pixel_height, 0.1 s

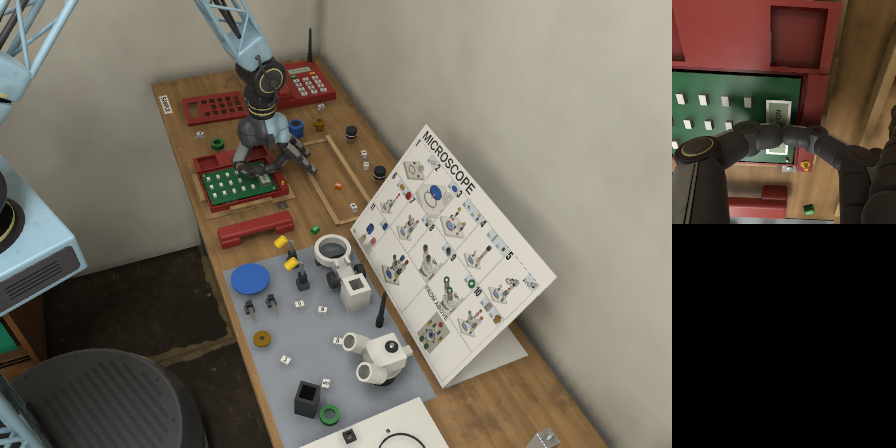R -129 897 1018, -2 100 0, 92 1 39, 0, tips 0 -12 156, 30 118 163, 0 6 158, -30 114 166. Base. Camera 933, 4 72 69, 100 -5 0

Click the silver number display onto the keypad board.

R264175024500500500500t500520488i500492506m500470477r500500500
